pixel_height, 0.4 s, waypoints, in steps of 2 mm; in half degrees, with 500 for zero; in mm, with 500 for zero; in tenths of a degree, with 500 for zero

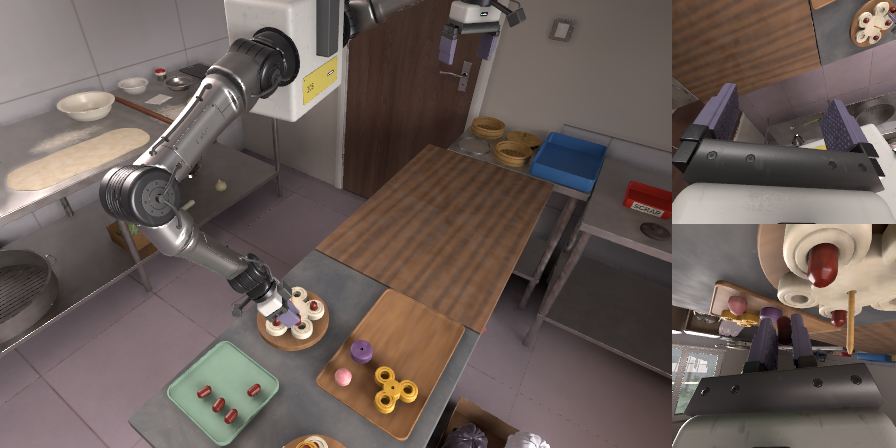R -89 842 637, 58 81 -10, -14 22 97, 19. L 296 278 930, -1 100 -2, -92 -2 -39, 94. Base. Camera 1740, 2 64 77, 100 -3 0

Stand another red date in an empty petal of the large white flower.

R295316440525506504498 B500500500
